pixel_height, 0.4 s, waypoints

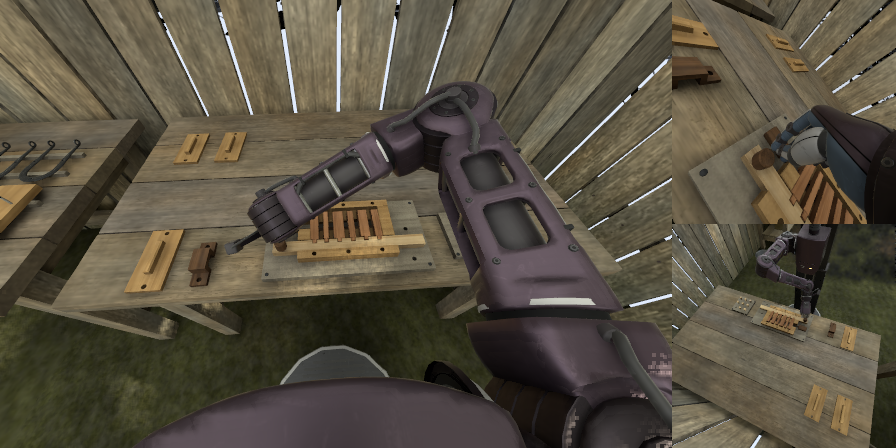R -139 438 281, 0 100 0, -40 0 92, 0, tips 12 43 102, 20 43 105, 3 37 102, -9 35 48, -18 35 43. Base. Camera 535, 0 82 58, 100 0 0

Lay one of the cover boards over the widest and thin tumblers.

R275232101500500500500t502513494i497490496m502495497r500501499l500500500 B500500500
